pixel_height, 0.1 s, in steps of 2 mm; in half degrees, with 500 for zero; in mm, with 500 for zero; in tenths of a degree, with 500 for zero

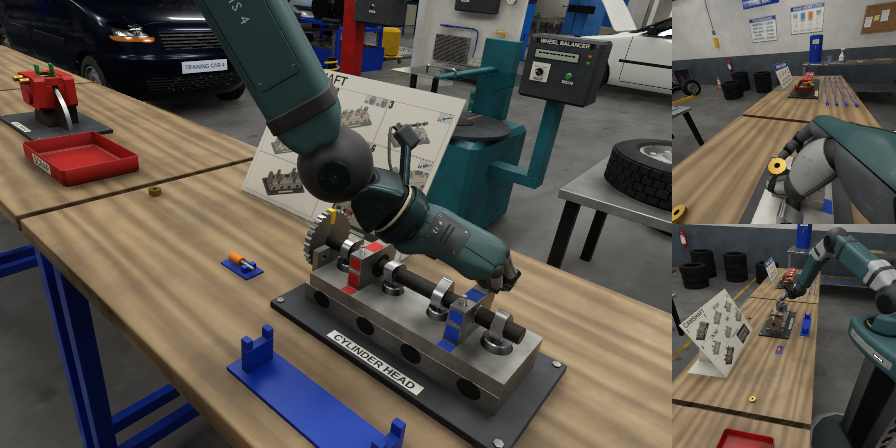R 200 300 482, 49 72 49, 71 0 -70, 16, tips 15 25 124, 15 68 125, 7 44 63. Base. Camera 1279, 3 45 89, 100 -7 0

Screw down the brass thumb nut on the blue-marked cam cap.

R485274490500500500502t500499500i500501500m500499506 B500500500
